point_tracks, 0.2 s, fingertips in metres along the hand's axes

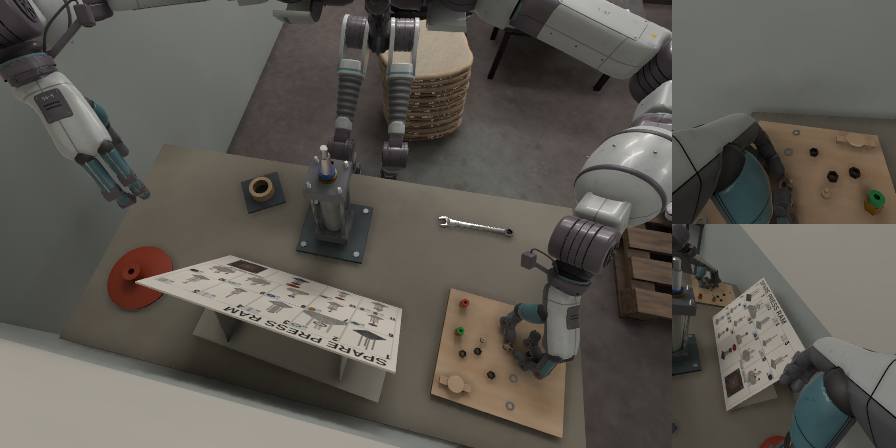R -359 -92 609, 6 44 90, 46 78 -41, 87, tips 21 4 153, 34 111 155, 10 111 155. L 356 248 720, -35 51 78, -27 -86 44, 7, tips 24 -39 134, 26 -78 135, 9 -54 93. Base. Camera 789, -6 -44 -90
0: (75.3, 120.7, 0.501)
1: (118.5, 147.8, 0.631)
2: (132.4, 192.8, 0.587)
3 thumb: (0.021, 0.004, 0.153)
4 index: (0.034, 0.111, 0.155)
5 middle: (0.010, 0.111, 0.155)
10: (561.1, 328.8, 0.627)
11: (507.6, 338.7, 0.726)
12: (514.2, 352.2, 0.715)
13 thumb: (0.024, -0.039, 0.134)
14 index: (0.026, -0.078, 0.135)
15 middle: (0.009, -0.054, 0.093)
base: (0.000, 0.000, 0.000)

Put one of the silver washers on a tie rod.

0: (75.5, 121.0, 0.502)
1: (118.6, 148.0, 0.631)
2: (132.5, 193.0, 0.587)
3 thumb: (0.022, 0.004, 0.153)
4 index: (0.034, 0.112, 0.155)
5 middle: (0.010, 0.112, 0.155)
10: (561.1, 328.8, 0.626)
11: (508.4, 340.5, 0.725)
12: (513.3, 350.5, 0.716)
13 thumb: (0.024, -0.044, 0.134)
14 index: (0.026, -0.073, 0.135)
15 middle: (0.008, -0.055, 0.093)
